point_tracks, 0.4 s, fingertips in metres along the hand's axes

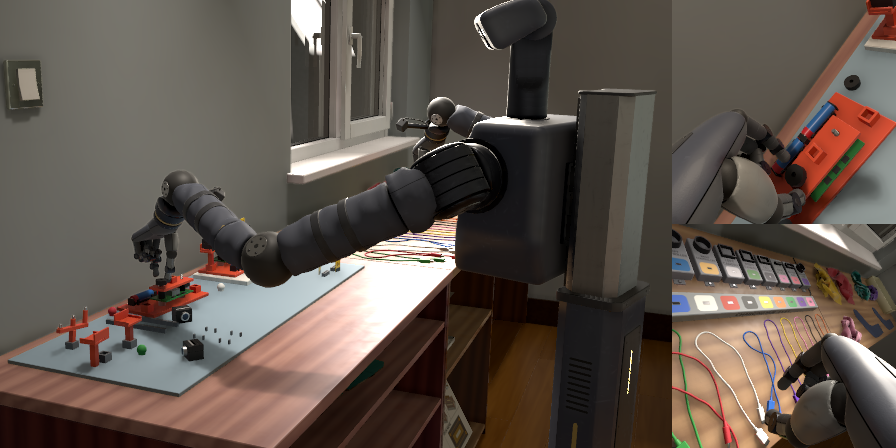R 238 -116 2186, 7 97 24, -27 -22 94, 13, tips 15 27 124, 15 66 126, 7 44 74, -10 40 66, -22 39 60. L -368 103 1708, -1 98 21, 69 16 -70, 19, tips 15 -23 124, 16 -70 125, 6 -43 71, -10 -40 62, -22 -40 56. Base. Camera 551, 2 -98 -21
0: (421.1, 135.8, 2.156)
1: (425.2, 181.0, 2.170)
2: (420.8, 178.9, 2.201)
3 thumb: (0.015, 0.027, 0.124)
4 index: (0.015, 0.066, 0.126)
5 middle: (0.007, 0.044, 0.074)
6 ring: (-0.010, 0.040, 0.066)
7 little: (-0.022, 0.039, 0.060)
10: (158.7, 216.2, 1.683)
11: (165.5, 273.8, 1.694)
12: (155.5, 270.1, 1.721)
13 thumb: (0.015, -0.023, 0.124)
14 index: (0.016, -0.070, 0.125)
15 middle: (0.006, -0.043, 0.071)
16 ring: (-0.010, -0.040, 0.062)
17 little: (-0.022, -0.040, 0.056)
base: (0.000, 0.000, 0.000)

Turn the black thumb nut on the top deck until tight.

0: (421.1, 135.9, 2.157)
1: (425.1, 181.0, 2.171)
2: (420.7, 179.0, 2.201)
5 middle: (0.006, 0.044, 0.074)
7 little: (-0.021, 0.039, 0.060)
10: (158.9, 216.6, 1.686)
11: (170.0, 272.2, 1.712)
12: (151.8, 272.4, 1.709)
13 thumb: (0.015, -0.023, 0.125)
14 index: (0.015, -0.070, 0.125)
15 middle: (0.006, -0.043, 0.074)
16 ring: (-0.010, -0.040, 0.066)
17 little: (-0.021, -0.040, 0.059)
